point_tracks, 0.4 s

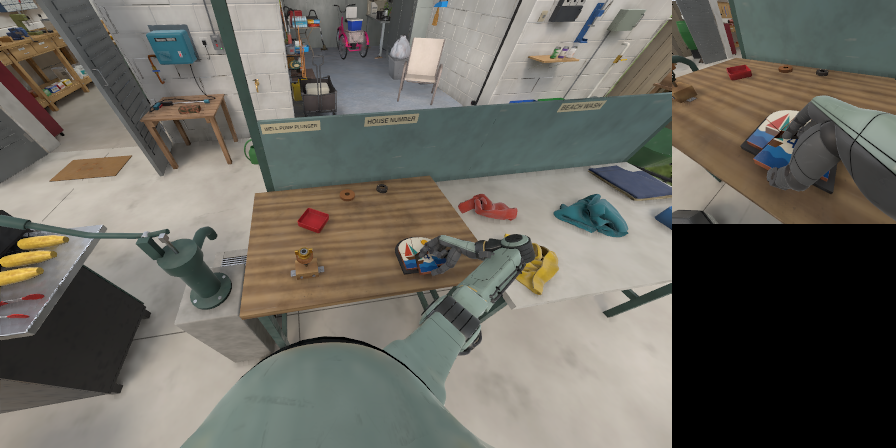R 339 141 818, -55 69 47, -33 -70 64, 37, tips 19 17 149, 19 93 150, 8 54 76, -13 52 68. Base. Camera 739, 0 -67 -74
0: (454.1, 240.1, 0.761)
1: (432.5, 268.0, 0.800)
2: (423.2, 255.3, 0.836)
3: (0.019, 0.017, 0.149)
4: (0.019, 0.093, 0.150)
5: (0.008, 0.054, 0.076)
6: (-0.013, 0.052, 0.068)
base: (0.000, 0.000, 0.000)

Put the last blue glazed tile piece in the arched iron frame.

0: (454.0, 240.2, 0.762)
1: (432.6, 268.4, 0.800)
2: (423.0, 255.2, 0.838)
3: (0.019, 0.015, 0.149)
4: (0.019, 0.095, 0.150)
5: (0.008, 0.053, 0.077)
